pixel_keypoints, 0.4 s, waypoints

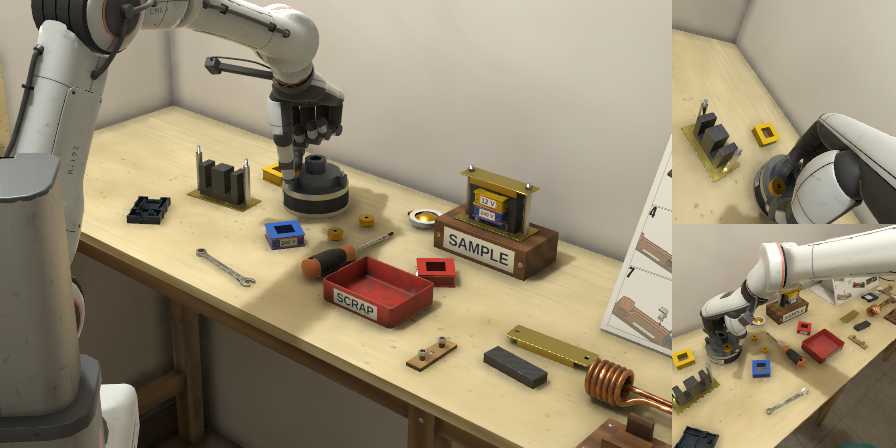R -71 -97 1846, -1 90 44, 20 -43 88, 18, tips 21 39 176, 21 94 178, 9 61 105, -14 57 94, -30 55 85. Base. Camera 799, 1 -90 -43

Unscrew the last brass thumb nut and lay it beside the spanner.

R455308500455416502458406498t500506500i501492500m499501500r500500500l500500500 B500500500
